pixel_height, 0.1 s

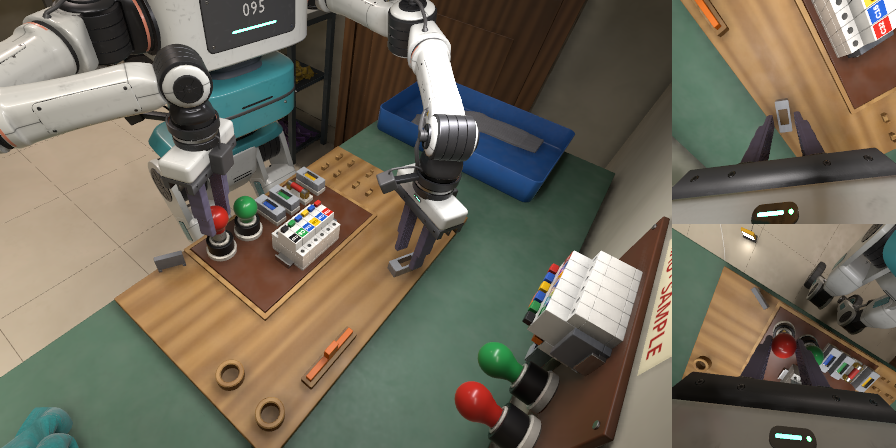R -173 498 455, 0 100 0, 29 0 96, 43. L 181 553 442, 0 100 0, -44 0 90, 38. Base. Camera 613, 6 74 67, 100 -8 0

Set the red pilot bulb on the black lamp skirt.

R215221104500500500495 L408252060 B500500500
